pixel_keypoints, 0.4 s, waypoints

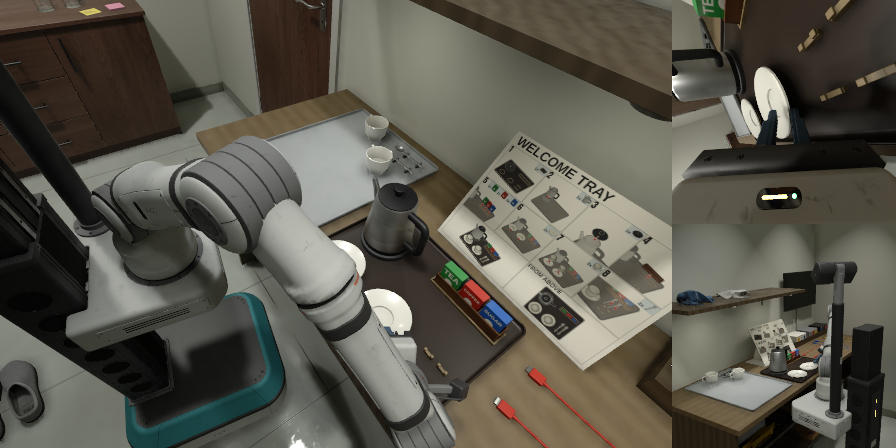R 97 224 663, -6 -18 98, -2 98 18, 19. Base. Camera 682, 6 -65 -76

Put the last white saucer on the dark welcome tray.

R564733507549663507548687505 B500500500
